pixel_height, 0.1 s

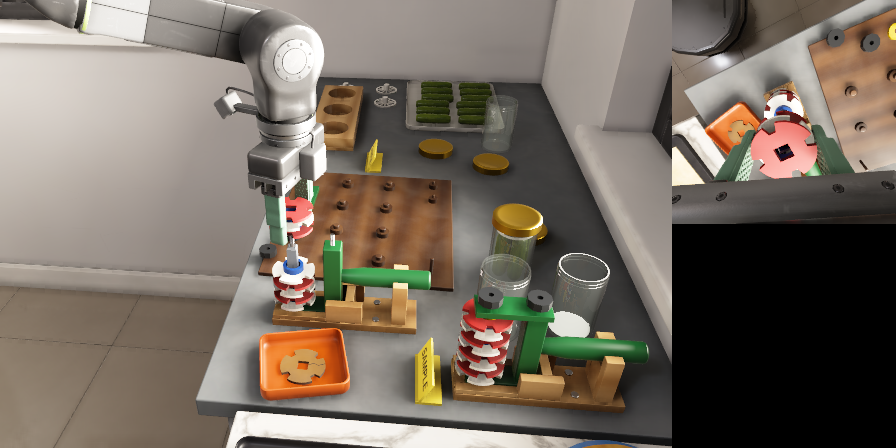R -62 439 670, 0 100 0, 43 0 90, 57. Base. Camera 596, 0 55 83, 100 1 0

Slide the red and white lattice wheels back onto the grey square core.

R291229143500500500490 B500500500
